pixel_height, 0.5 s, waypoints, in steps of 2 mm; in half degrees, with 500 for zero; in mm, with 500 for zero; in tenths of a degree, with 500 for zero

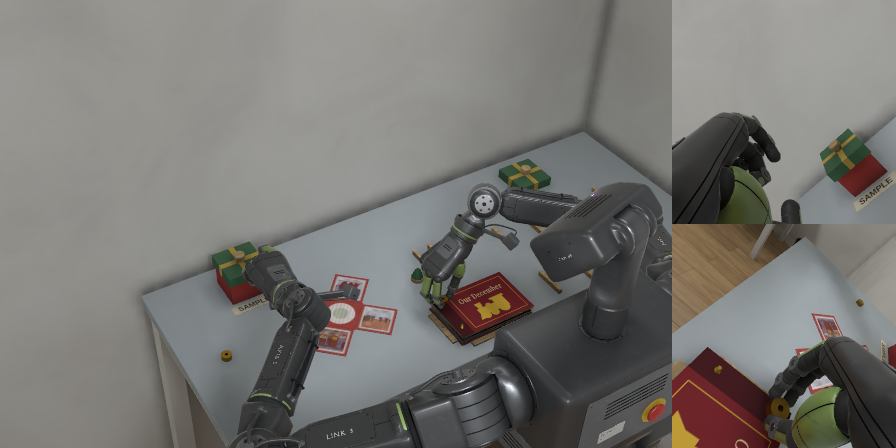R 214 1400 1430, 1 100 0, -81 0 -58, 13, tips 15 32 124, 23 59 125, 5 61 125, -10 43 56, -22 42 51. L -140 1258 1327, -35 81 47, 30 57 -77, 24, tips 16 -20 107, 16 -74 108, 6 -43 74, -10 -40 66, -22 -40 59. Base. Camera 2250, 0 64 77, 100 0 0

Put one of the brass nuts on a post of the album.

R442299422500500500487t501515495i499493497m500492496r500500500l500500500 L264282496500500500499t500501500i500500500m500500499l500500499 B500500500
